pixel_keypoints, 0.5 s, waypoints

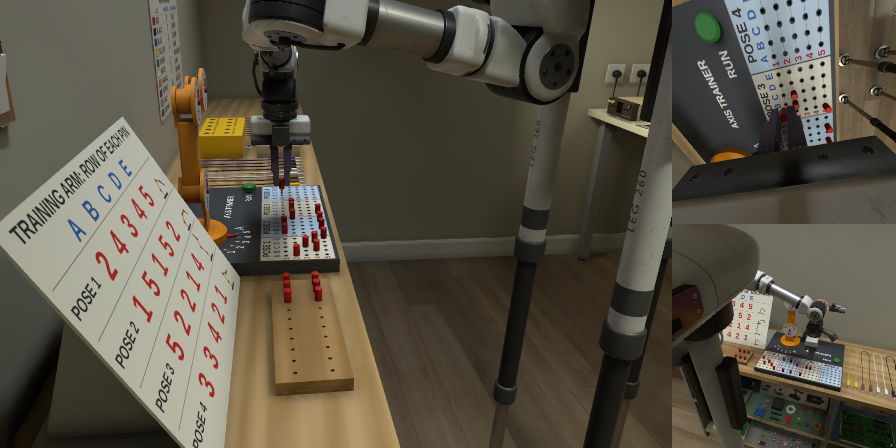R -107 -88 1127, -1 93 37, 99 -3 10, 10. Camera 430, 1 -93 -37

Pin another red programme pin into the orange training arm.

R444357529441445528451444527
